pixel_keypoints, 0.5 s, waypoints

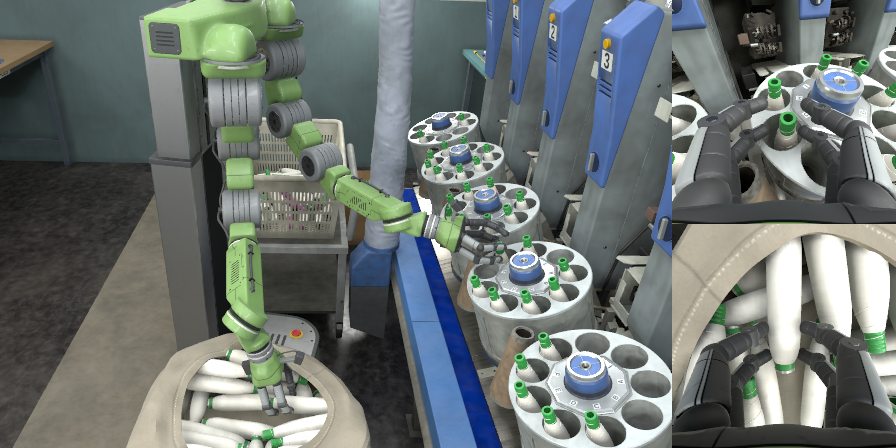R -121 410 1269, 27 84 47, -5 50 -86, 32, tips 19 -23 147, 18 25 147, -18 23 147, -18 -22 147. L 389 51 1303, 94 27 -19, -32 57 -76, 35, tips 19 25 146, 18 -26 147, -18 -26 147, -18 26 146. Base. Camera 1566, 3 -86 -50

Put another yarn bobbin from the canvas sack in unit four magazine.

R431697492444745488443762500t500521492i500472489m500472488r500526489 L611505496659538491662511500t500509501i500491500m500491500r500509500 B500500500
